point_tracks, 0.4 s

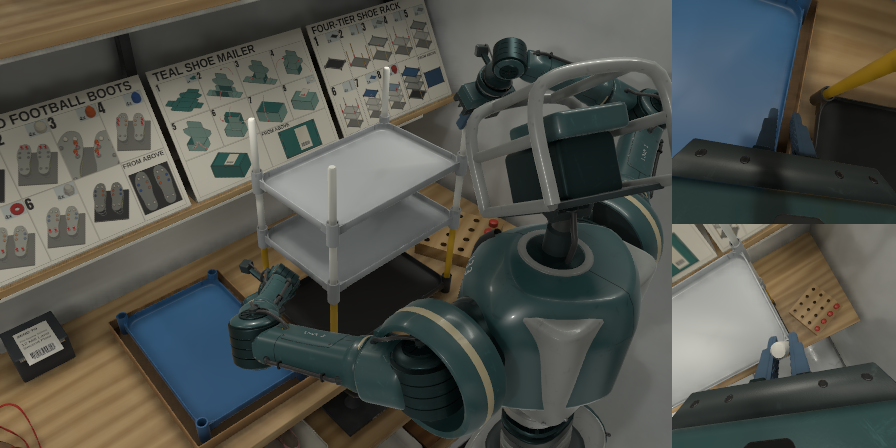R 284 -223 1345, -20 42 88, 91 -26 33, 15. L -183 209 1467, -33 42 84, 77 -39 50, 18. Base. Camera 1127, -1 -80 -60
0: (488.7, 86.7, 1.239)
1: (458.7, 122.4, 1.339)
2: (472.0, 119.1, 1.351)
10: (270.6, 294.4, 1.366)
11: (264.8, 307.1, 1.477)
12: (251.3, 314.5, 1.457)
base: (0.000, 0.000, 0.000)

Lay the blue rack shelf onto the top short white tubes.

0: (488.7, 87.1, 1.239)
1: (461.7, 122.1, 1.342)
2: (469.3, 120.2, 1.349)
10: (265.8, 301.1, 1.403)
11: (260.5, 312.9, 1.514)
12: (247.3, 320.2, 1.494)
